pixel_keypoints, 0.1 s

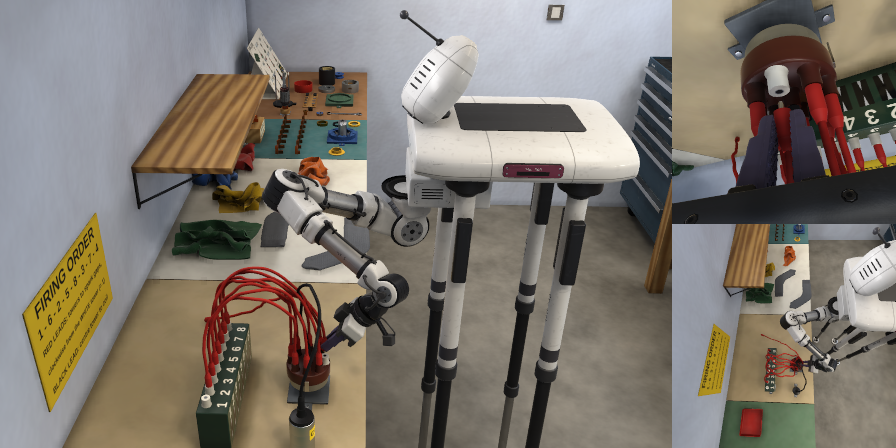R -19 281 1648, -62 60 50, -22 48 -85, 12. Base. Camera 1202, 0 -87 -49

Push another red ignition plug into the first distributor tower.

R524639502492675499491683505
